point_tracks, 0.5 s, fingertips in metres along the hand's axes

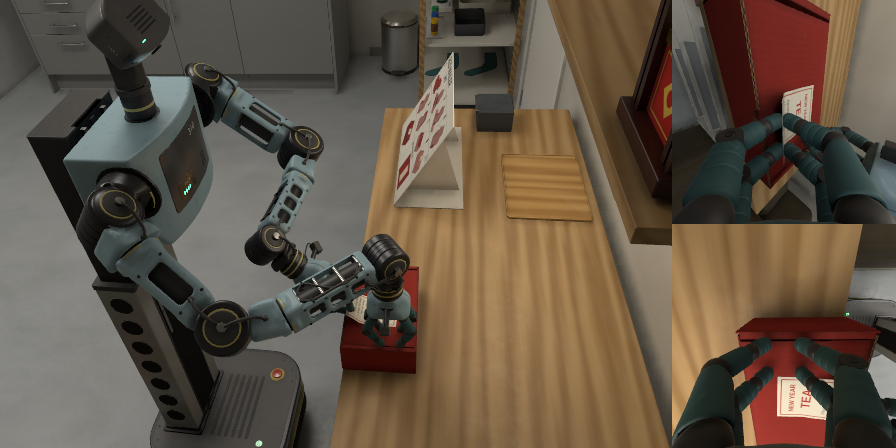R 111 225 1156, 10 75 66, -99 -1 17, 23, tips 19 -20 131, 19 19 130, -19 20 131, -19 -20 131. L 28 166 1217, 77 56 30, 60 -50 -63, 0, tips 19 5 130, 19 -7 130, -19 -6 131, -19 5 130. Base. Camera 1033, -8 -75 -66
0: (387.0, 294.5, 1.078)
1: (400.0, 333.9, 1.153)
2: (379.1, 333.0, 1.160)
3 thumb: (0.019, -0.020, 0.131)
4 index: (0.019, 0.019, 0.130)
5 middle: (-0.019, 0.020, 0.131)
6 ring: (-0.019, -0.020, 0.131)
10: (303.7, 270.7, 1.181)
11: (350.7, 298.6, 1.211)
12: (345.0, 302.5, 1.223)
13 thumb: (0.019, 0.005, 0.130)
14 index: (0.019, -0.007, 0.130)
15 middle: (-0.019, -0.006, 0.131)
16 ring: (-0.019, 0.005, 0.130)
base: (0.000, 0.000, 0.000)

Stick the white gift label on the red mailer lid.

0: (387.4, 296.3, 1.079)
1: (400.6, 335.6, 1.155)
2: (379.3, 334.7, 1.162)
3 thumb: (0.019, -0.020, 0.132)
4 index: (0.019, 0.020, 0.132)
10: (303.3, 267.0, 1.174)
11: (352.4, 293.6, 1.199)
12: (347.0, 297.8, 1.212)
13 thumb: (0.019, -0.005, 0.126)
14 index: (0.019, 0.008, 0.123)
15 middle: (-0.019, 0.010, 0.123)
16 ring: (-0.019, -0.009, 0.122)
